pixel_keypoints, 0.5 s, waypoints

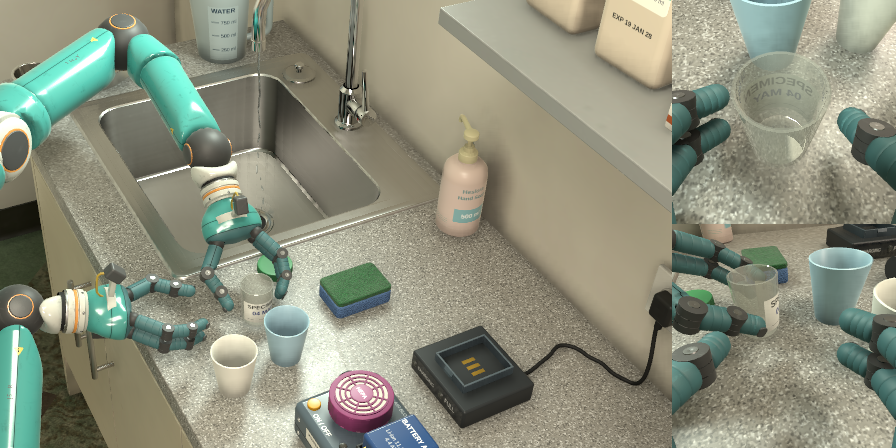R -205 122 1481, 92 2 38, 29 61 -74, 65, tips 0 -42 145, 12 41 147, -12 41 147. L -122 103 1547, 32 92 -25, -91 23 -34, 66, tips 0 42 146, 12 -40 147, -12 -41 147. Camera 2015, 5 -77 -63

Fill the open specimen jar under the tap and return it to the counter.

R270628500349595501360660499t500500500i500500500m500501500 L393492500396612502439594498t500491500i500509500m500509500
